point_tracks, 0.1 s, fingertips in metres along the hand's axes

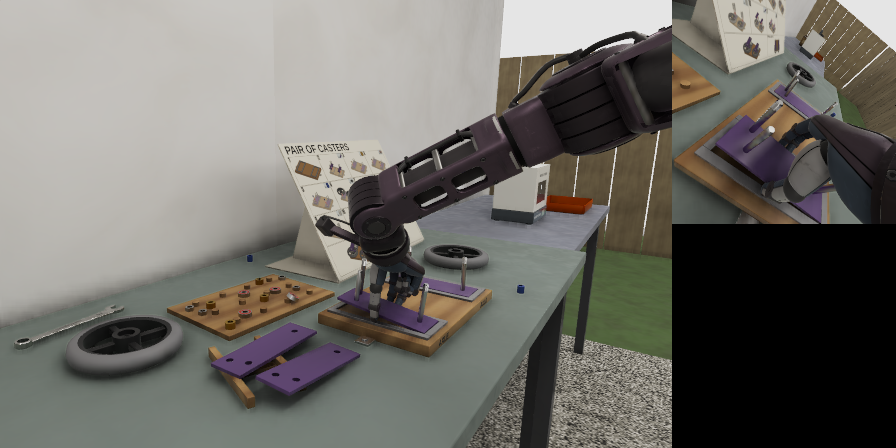R 76 127 716, -10 95 29, 59 -18 79, 45, tips 13 8 105, 20 66 105, 6 66 105, -9 36 47, -18 35 43. Base. Camera 307, 1 -98 -21
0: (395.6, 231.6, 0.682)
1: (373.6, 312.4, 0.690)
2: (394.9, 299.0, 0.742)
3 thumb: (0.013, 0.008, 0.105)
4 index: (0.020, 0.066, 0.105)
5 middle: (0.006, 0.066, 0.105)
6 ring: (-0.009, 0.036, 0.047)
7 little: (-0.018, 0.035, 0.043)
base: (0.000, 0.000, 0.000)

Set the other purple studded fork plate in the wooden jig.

0: (395.6, 232.2, 0.682)
1: (376.1, 311.2, 0.696)
2: (392.7, 300.9, 0.736)
3 thumb: (0.013, 0.015, 0.104)
4 index: (0.020, 0.063, 0.106)
5 middle: (0.005, 0.062, 0.104)
6 ring: (-0.009, 0.036, 0.046)
7 little: (-0.018, 0.034, 0.044)
